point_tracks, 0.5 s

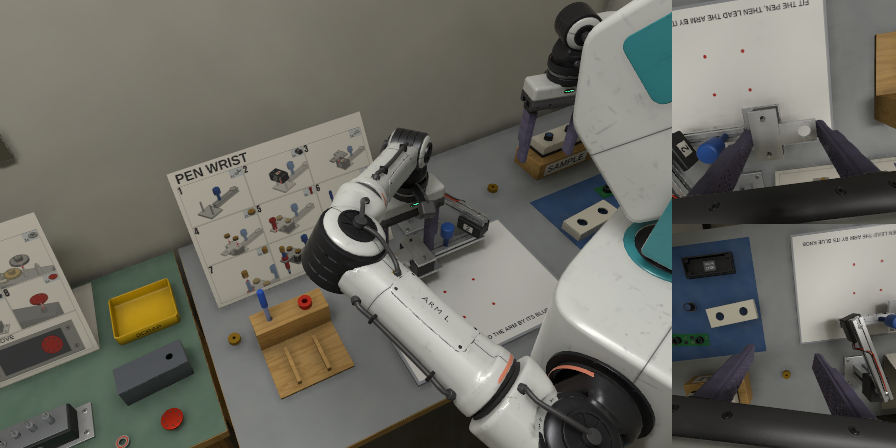R 420 -147 1034, 8 70 71, -98 17 -6, 85. L 141 56 1032, 8 70 71, -91 35 -24, 91. Base. Camera 888, -8 -69 -71
0: (558.0, 98.2, 0.948)
1: (569.1, 146.0, 1.036)
2: (519.0, 154.3, 1.031)
10: (406.5, 207.9, 0.947)
11: (381.0, 261.0, 1.019)
12: (429.3, 240.9, 1.045)
base: (0.000, 0.000, 0.000)

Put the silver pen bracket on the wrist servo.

0: (557.8, 98.2, 0.948)
1: (569.0, 146.0, 1.037)
2: (518.9, 154.3, 1.031)
10: (405.7, 208.6, 0.950)
11: (382.6, 260.8, 1.023)
12: (426.4, 242.6, 1.047)
